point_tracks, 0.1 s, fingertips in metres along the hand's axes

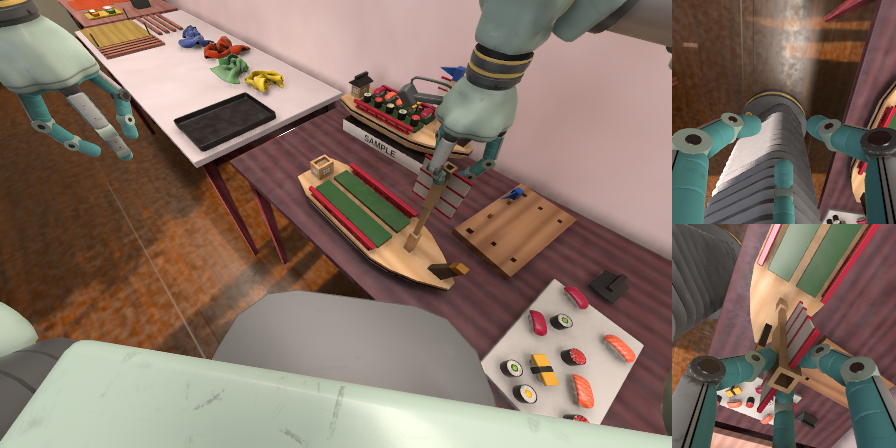R 184 -85 407, 2 57 82, 78 -52 35, 18, tips 0 -16 145, 15 9 146, -16 9 146. L -340 -125 372, 0 59 81, 20 -79 58, 46, tips 0 31 146, 27 -16 147, -26 -16 147. Base. Camera 587, 0 -59 -81
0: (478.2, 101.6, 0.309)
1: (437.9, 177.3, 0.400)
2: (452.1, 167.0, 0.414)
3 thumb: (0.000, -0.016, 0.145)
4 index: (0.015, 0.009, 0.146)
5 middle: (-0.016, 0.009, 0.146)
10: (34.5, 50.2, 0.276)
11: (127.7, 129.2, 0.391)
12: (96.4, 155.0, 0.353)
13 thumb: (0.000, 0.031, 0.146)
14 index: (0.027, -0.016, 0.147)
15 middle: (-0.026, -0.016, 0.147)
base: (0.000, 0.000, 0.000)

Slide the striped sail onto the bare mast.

0: (473.8, 110.6, 0.319)
1: (438.2, 180.4, 0.413)
2: (446.8, 174.1, 0.421)
3 thumb: (0.000, -0.009, 0.142)
4 index: (-0.003, 0.003, 0.137)
5 middle: (0.004, 0.003, 0.137)
10: (34.5, 50.2, 0.276)
11: (127.7, 129.2, 0.392)
12: (96.3, 155.0, 0.353)
13 thumb: (0.000, 0.031, 0.147)
15 middle: (-0.027, -0.016, 0.147)
